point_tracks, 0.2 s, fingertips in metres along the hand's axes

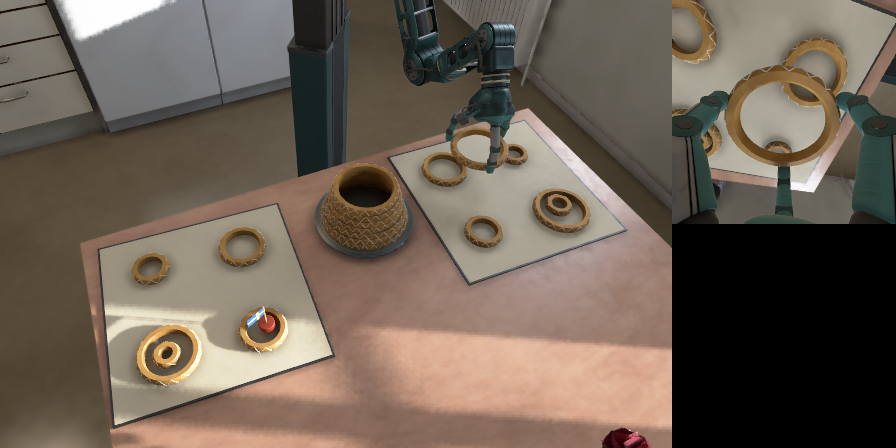R 339 -186 1241, 0 63 78, -10 -77 63, 129, tips 0 -77 153, 64 37 153, -60 34 153. Base. Camera 948, 0 -63 -78
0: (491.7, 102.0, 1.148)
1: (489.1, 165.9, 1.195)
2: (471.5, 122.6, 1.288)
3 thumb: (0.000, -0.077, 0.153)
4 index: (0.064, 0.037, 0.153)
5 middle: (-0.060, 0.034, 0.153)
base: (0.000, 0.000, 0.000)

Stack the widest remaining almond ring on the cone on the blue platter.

0: (474.7, 102.1, 1.118)
1: (467.4, 165.4, 1.168)
2: (460.0, 125.1, 1.254)
3 thumb: (0.000, -0.066, 0.154)
4 index: (0.050, 0.029, 0.155)
5 middle: (-0.047, 0.027, 0.155)
